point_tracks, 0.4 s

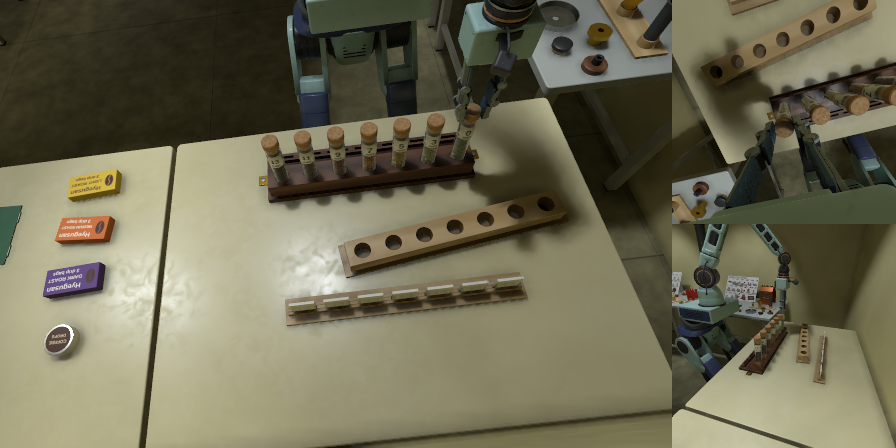R 244 -207 683, 8 44 90, -99 12 3, 30. Base. Camera 728, -8 -44 -90
0: (492.0, 49.5, 0.576)
1: (486.9, 104.5, 0.683)
2: (458.4, 108.2, 0.684)
base: (0.000, 0.000, 0.000)

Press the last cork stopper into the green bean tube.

0: (489.7, 57.0, 0.588)
1: (488.9, 109.3, 0.694)
2: (453.0, 113.9, 0.696)
